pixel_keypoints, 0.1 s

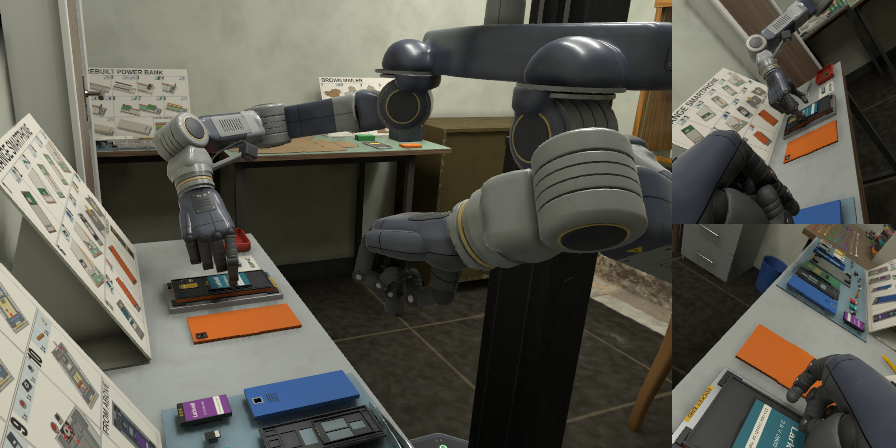R -173 79 874, 12 93 34, 39 28 -88, 40, tips 16 10 115, 15 86 119, 6 44 74, -10 40 63, -22 39 58. L 58 81 552, -26 81 52, 62 55 -56, 0, tips 21 -44 80, 17 -48 124, 6 -44 75, -10 -40 66, -22 -39 60. Base. Camera 380, 3 -95 -30

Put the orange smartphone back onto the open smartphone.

R382462480392559486402581476t499493510i500504507m500500500r500500501l500500502 L597471500t500500500i500500500m500500500r500501501l500501501 B500500500
